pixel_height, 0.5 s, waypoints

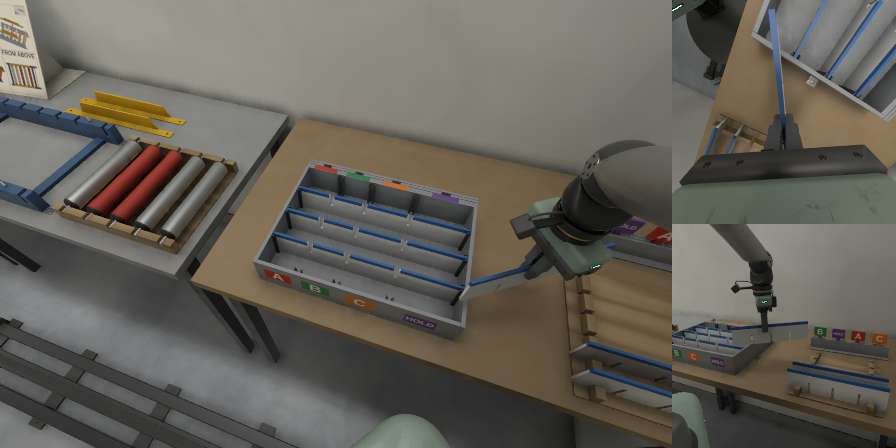R 329 486 267, 0 100 0, -27 0 96, 4. Base. Camera 635, 0 80 60, 100 0 0

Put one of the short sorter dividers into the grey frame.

R412231149500444500496 B500500500
